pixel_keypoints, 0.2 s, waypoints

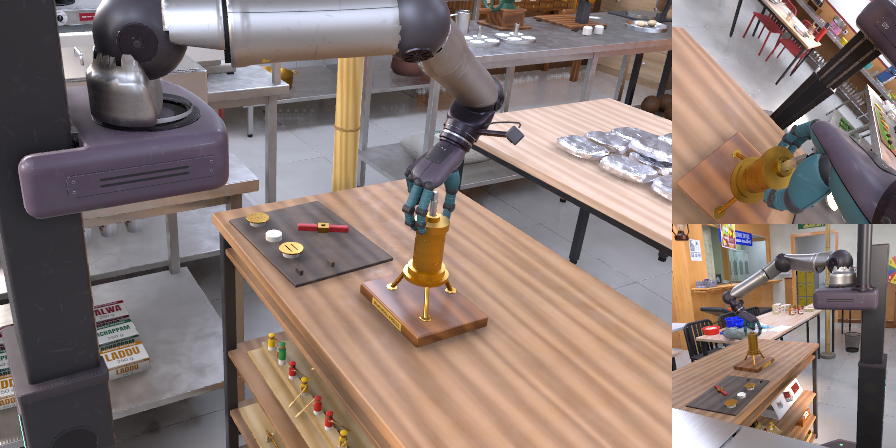R 171 -7 1259, -4 89 46, -76 27 -60, 56, tips 16 9 125, 24 80 126, 6 80 125, -10 43 56, -22 41 51. Base. Camera 750, 5 -89 -45

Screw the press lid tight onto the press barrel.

R601401500610493485576492517t502519498i499491499m500491498r500500500l500500500 B500500500
